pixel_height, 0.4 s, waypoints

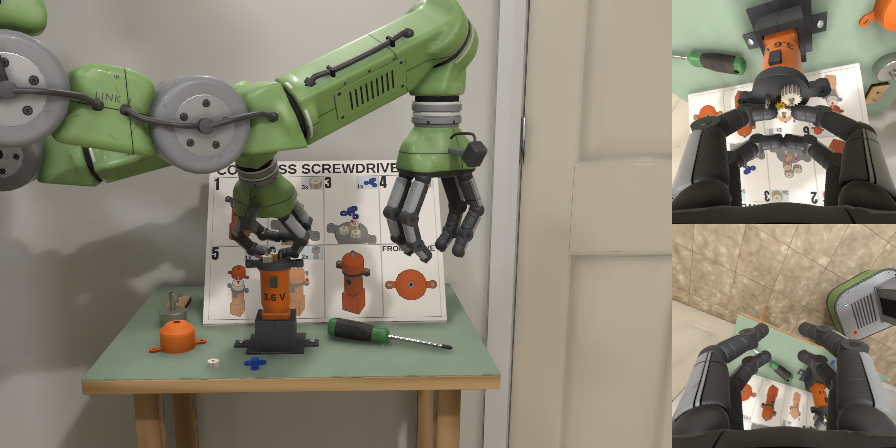R 120 208 822, 0 100 0, -89 0 -45, 33, tips 18 -24 147, 18 24 147, -18 24 147, -18 -24 147. L -95 270 1048, 12 87 48, -97 0 24, 12, tips 18 14 131, 18 -14 131, -18 -7 130, -18 7 131. Base. Camera 418, 0 21 98, 100 1 0

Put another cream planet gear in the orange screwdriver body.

R433244210500500500501t500500500i500500501m500500501r500500500 L277246153500500500511t500506500i500493500m500492500r500508500 B500500500
